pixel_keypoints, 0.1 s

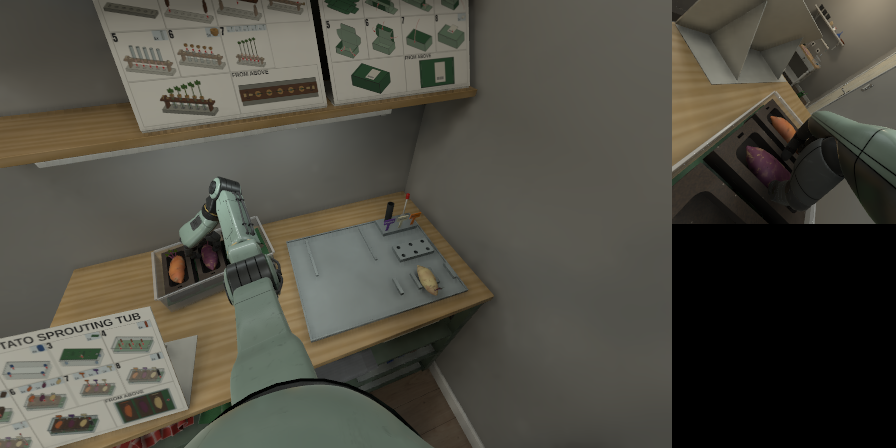R -444 94 880, -13 57 81, -84 38 -39, 23, tips 19 28 148, 20 85 150, 8 54 76, -13 51 68. Base. Camera 798, 0 -70 -71

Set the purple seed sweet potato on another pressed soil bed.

R359511500379535502362544498t500494500i500505500m500499506r500498506
